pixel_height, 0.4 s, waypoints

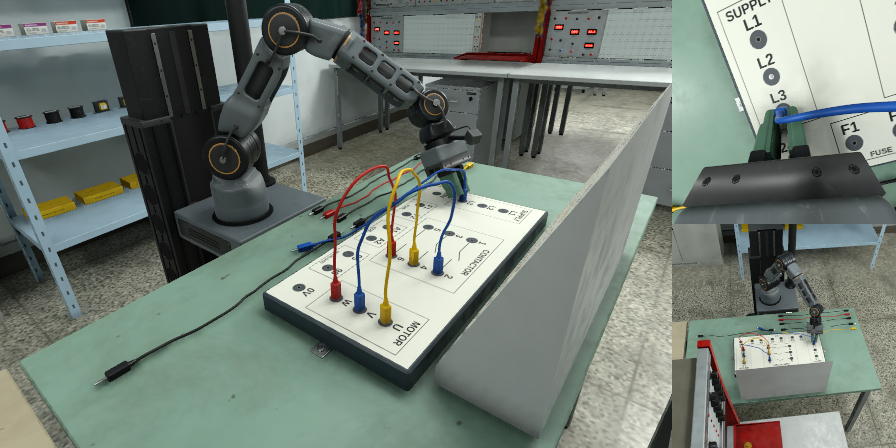R 249 374 857, 32 87 -39, -77 0 -64, 12. Base. Camera 431, -2 46 89, 100 5 0

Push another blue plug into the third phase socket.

R456189057500500500510 B500500500
